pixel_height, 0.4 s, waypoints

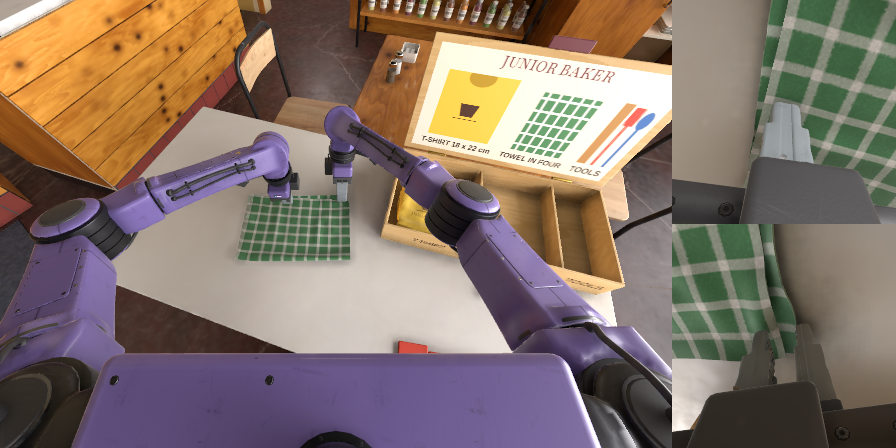R 16 618 453, 0 97 -24, 0 24 97, 20. L -140 614 433, 0 99 14, 1 14 -99, 0. Base. Head 0 60. Camera 640, 0 87 50, 100 0 0

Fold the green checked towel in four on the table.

R341169115504500500500 L282175121496500500500 B500500500 E500499
